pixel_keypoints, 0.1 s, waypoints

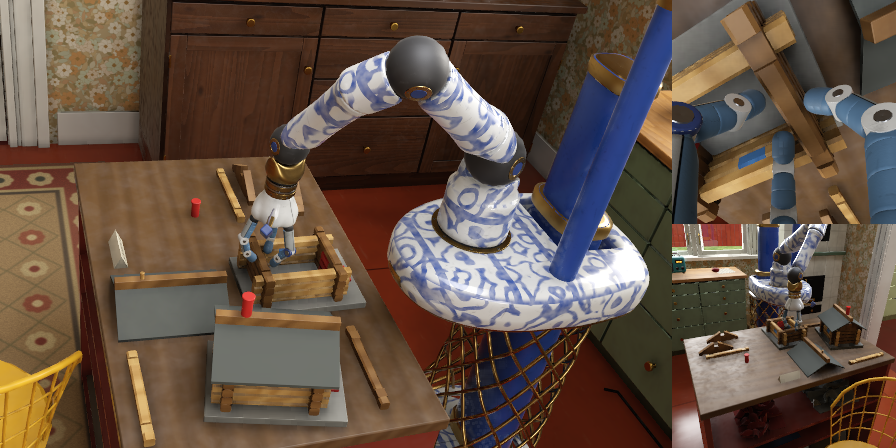R -139 60 1595, -23 81 54, -77 -49 41, 32, tips 0 -24 146, 22 13 147, -20 11 146. Base. Camera 1077, 17 -80 -57

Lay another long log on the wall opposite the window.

R433435515436519517412501514t500497500i502501499m497502500 B501500500
